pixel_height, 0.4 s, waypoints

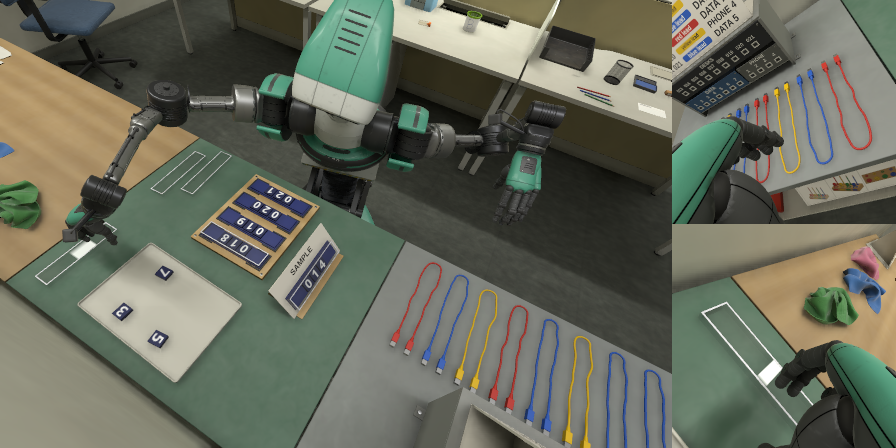R -538 751 463, 1 100 0, -98 1 21, 53, tips 15 13 124, 23 80 126, 6 80 125, -10 40 66, -21 40 59. L 472 605 540, 0 100 0, 25 0 97, 96, tips 15 12 123, 21 -106 124, 4 -106 125, -13 -107 122, -28 -104 102. Base. Camera 821, 7 81 59, 100 -9 0

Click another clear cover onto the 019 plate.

R072245037500536501500t500500500i500500500m500500500r500500500l499500499 L497201215500500500500 B500500500
